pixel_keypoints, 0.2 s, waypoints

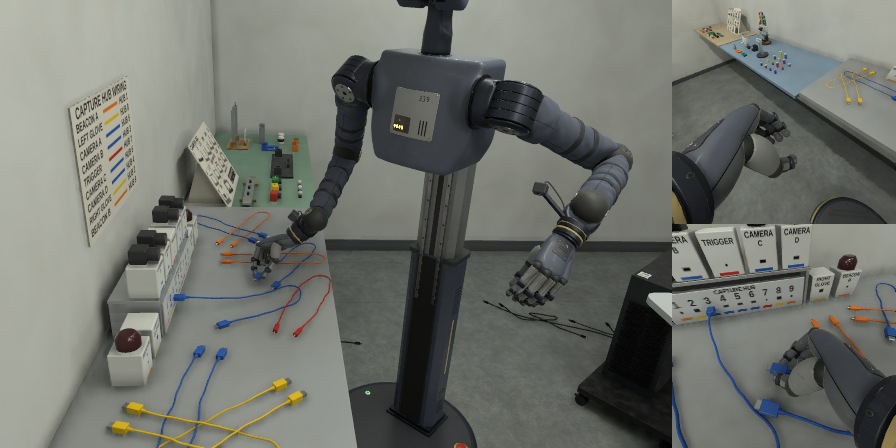R -217 141 1531, -31 93 -20, -90 -21 38, 1, tips 16 35 124, 15 62 125, 6 40 64, -10 38 59, -20 38 54. L 364 130 1090, -53 69 49, 33 -36 87, 30, tips 15 -24 124, 21 -69 125, 4 -69 125, -12 -70 122, -27 -72 109. Base. Camera 776, 5 -92 -40

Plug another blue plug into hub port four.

R432502493421562496417560494t502522492i504477491m500500500r500500500l501500500 L719534500t500500500i500500500m500500500r500500500l500500500 B500500500
